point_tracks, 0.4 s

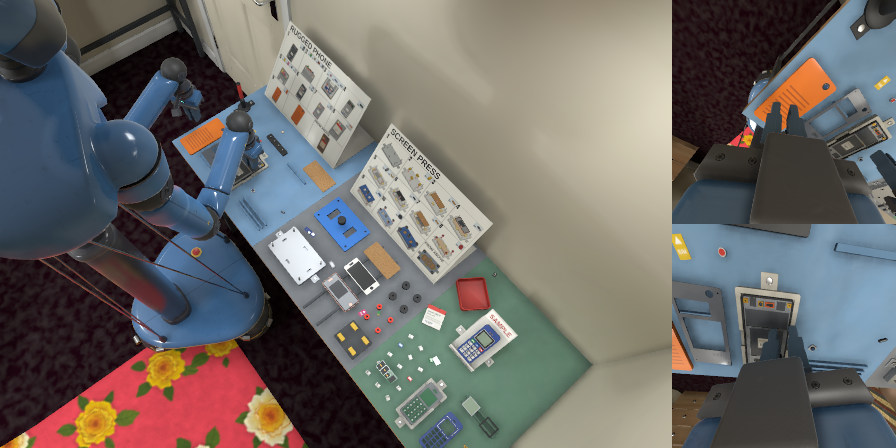R -286 -209 1565, 0 40 92, 83 52 -22, 15. L -493 -377 1601, 0 40 92, 96 27 -12, 12. Base. Camera 1407, 0 -40 -92
0: (244.7, 142.0, 1.455)
1: (247.0, 159.2, 1.568)
2: (255.0, 164.2, 1.561)
10: (183.2, 92.1, 1.491)
11: (197.9, 116.0, 1.599)
12: (189.5, 113.8, 1.603)
base: (0.000, 0.000, 0.000)

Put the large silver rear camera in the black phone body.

0: (242.9, 161.2, 1.432)
1: (244.2, 180.1, 1.542)
2: (254.5, 179.8, 1.542)
10: (183.2, 92.2, 1.490)
11: (197.8, 116.1, 1.598)
12: (189.5, 113.9, 1.602)
